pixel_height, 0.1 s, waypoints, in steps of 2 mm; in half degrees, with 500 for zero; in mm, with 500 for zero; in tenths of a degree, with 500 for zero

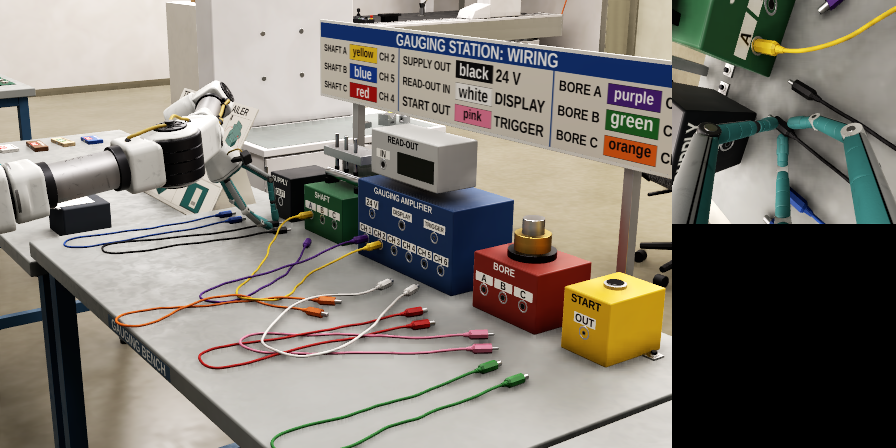R -151 583 2000, 53 82 21, -76 57 -29, 15, tips 0 -15 200, 12 5 199, -12 5 200. Base. Camera 1447, 0 28 96, 100 1 0

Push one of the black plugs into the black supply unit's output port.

R268223429499501501485t500510497i491497497m510497497 B500500500
